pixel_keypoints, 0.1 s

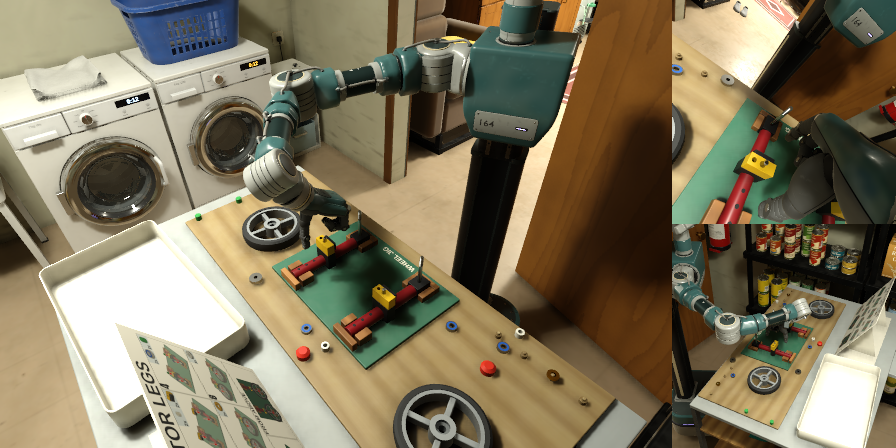R -21 20 901, 5 77 64, 83 -39 40, 57, tips 15 -1 125, 15 98 126, 6 44 75, -10 41 66, -22 39 59. Base. Camera 703, -5 -77 -64

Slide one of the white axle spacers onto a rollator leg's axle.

R484458463473535475503522458t500510491i500490495m500500500r500500500l500500500 B500500500
